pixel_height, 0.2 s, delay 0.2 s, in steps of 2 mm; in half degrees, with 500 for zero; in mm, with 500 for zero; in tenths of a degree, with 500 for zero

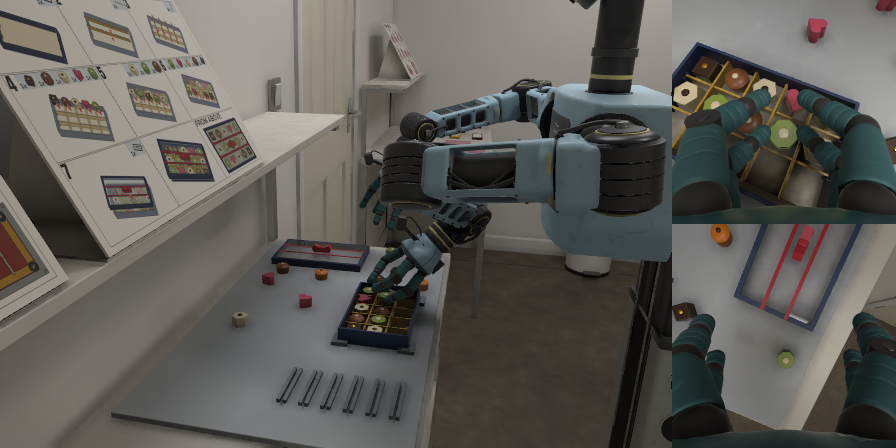R 100 420 1327, -41 91 -9, -20 0 98, 112, tips 19 -66 131, 19 66 131, -19 66 131, -19 -66 131. L 92 483 1046, -74 66 -12, -16 0 99, 21, tips 19 18 131, 19 -19 131, -19 -20 131, -19 19 131. Base. Camera 1364, 0 32 95, 100 -1 0

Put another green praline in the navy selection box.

R376213472t500500500i500500500m500500500r500500500 L378280448500500500527t500514500i500486500m500490499r500511499 B500500500
